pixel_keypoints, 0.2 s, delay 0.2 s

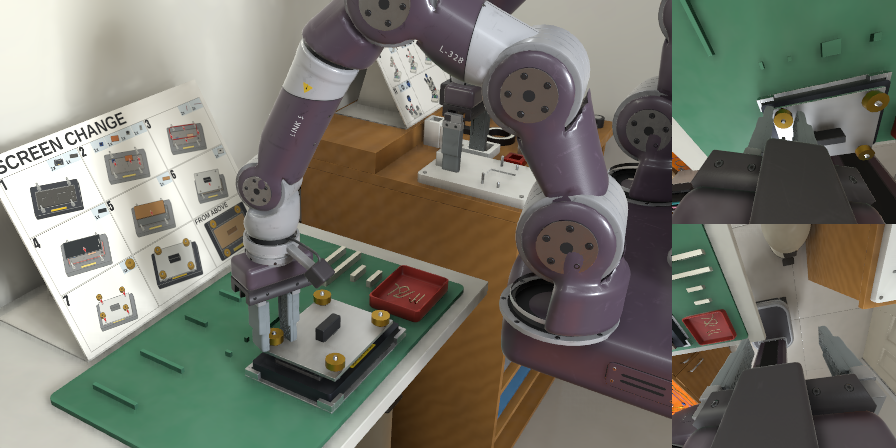R 211 -117 1307, 0 88 47, 54 -39 75, 94. L -81 145 1053, -1 89 46, 83 -25 50, 31. Base. Camera 682, 1 -88 -47

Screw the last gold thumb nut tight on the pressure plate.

R633287500 L435544501440645510436678491 B500500500
